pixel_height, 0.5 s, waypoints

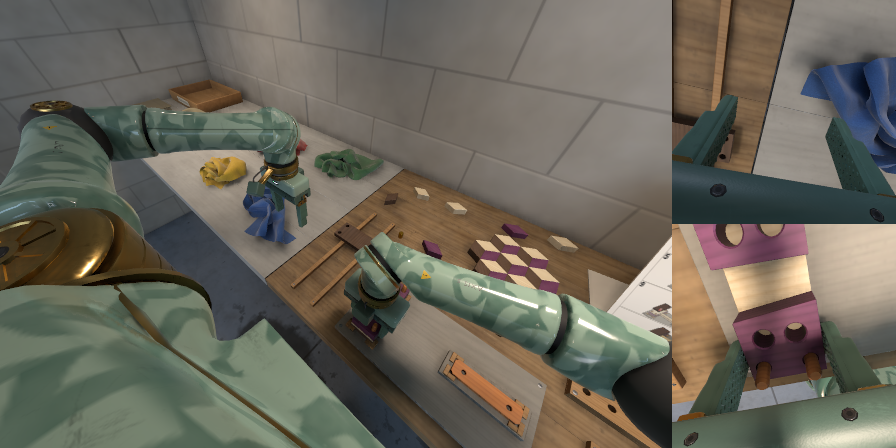R 71 504 204, -1 100 0, 74 0 -67, 60. L -112 411 432, -1 100 0, -75 0 66, 74. Base. Camera 553, 0 72 69, 100 0 0

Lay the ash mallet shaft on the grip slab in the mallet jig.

R369316065500500500514 L290213143 B500500500
